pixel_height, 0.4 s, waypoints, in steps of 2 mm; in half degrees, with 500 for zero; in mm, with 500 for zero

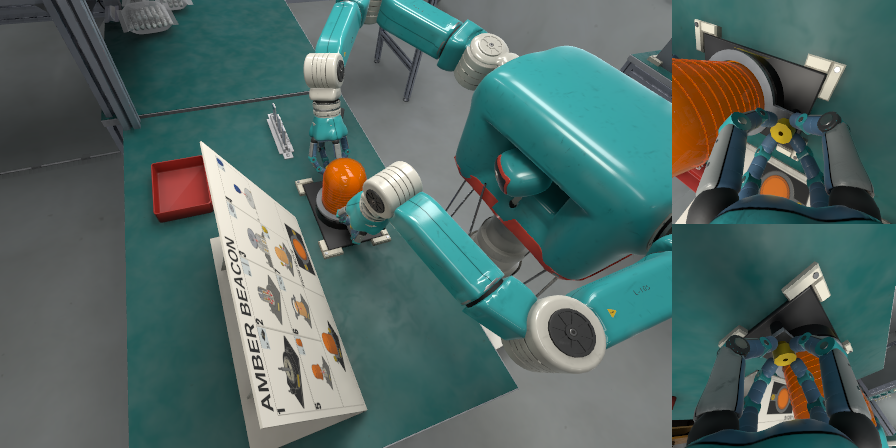R 30 587 591, 12 92 -37, 43 -39 -82, 25, tips 0 -19 122, 17 0 122, 0 20 123, -18 0 122. L 87 588 432, -13 92 36, 97 19 -13, 22, tips 0 18 122, 19 0 122, 0 -18 123, -18 0 122. Camera 1398, 6 81 59, 100 -7 0

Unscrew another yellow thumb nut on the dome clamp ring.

R330167405488408537482t500504499i494500498m500491497r506500498 L356223405514405463483t500497499i494500498m500506498r505500498
